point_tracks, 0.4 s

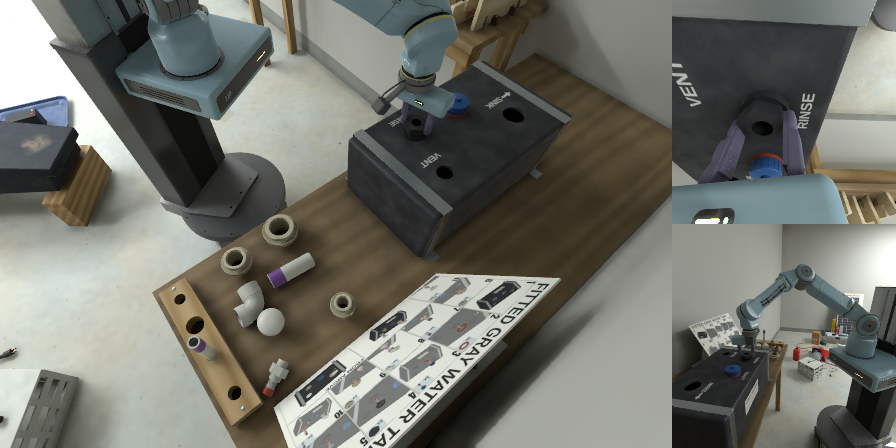R 151 -222 755, 0 51 86, -80 -51 31, 43. Camera 729, -1 -51 -86
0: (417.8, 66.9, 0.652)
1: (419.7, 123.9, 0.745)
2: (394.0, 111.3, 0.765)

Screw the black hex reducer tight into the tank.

0: (419.5, 64.6, 0.652)
1: (418.7, 122.6, 0.744)
2: (398.2, 108.5, 0.766)
